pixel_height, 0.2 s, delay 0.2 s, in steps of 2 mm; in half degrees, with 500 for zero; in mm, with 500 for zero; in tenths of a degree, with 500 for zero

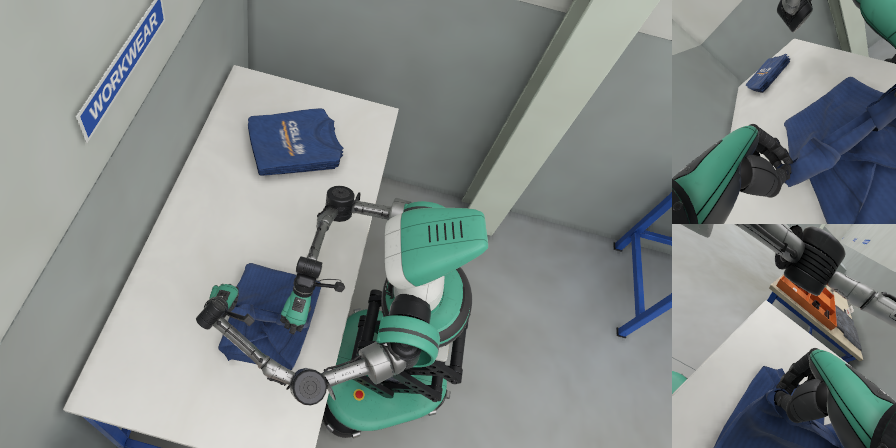R 89 1650 643, 2 100 5, -28 5 -96, 0, tips 15 43 122, 18 57 125, 4 56 124, -12 52 122, -27 54 110. L -126 1651 690, 2 100 4, -19 4 -98, 0, tips 15 -47 121, 21 -58 126, 4 -56 125, -13 -51 122, -28 -53 110. Base. Camera 2623, 10 85 52, 99 -12 0

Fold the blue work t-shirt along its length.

R296333471504497499500t504524488i501483493m501495498r500500500l500500500 L228316470504503500501t503481490i499518492m501507497r500500500l500500500
